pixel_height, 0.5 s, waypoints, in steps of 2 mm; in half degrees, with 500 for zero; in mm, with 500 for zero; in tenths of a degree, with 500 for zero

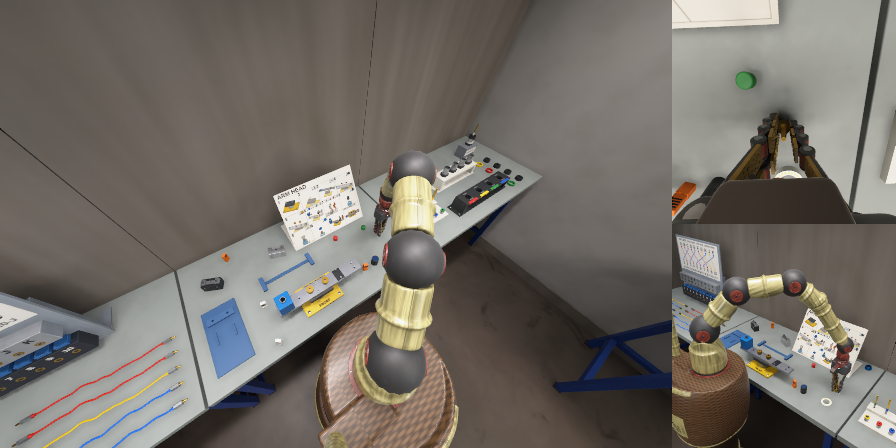R 231 947 708, 0 100 0, 83 0 55, 16. Base. Camera 1823, 0 78 62, 100 0 0

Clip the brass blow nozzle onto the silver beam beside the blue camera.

R377226467501500500492 B500500500
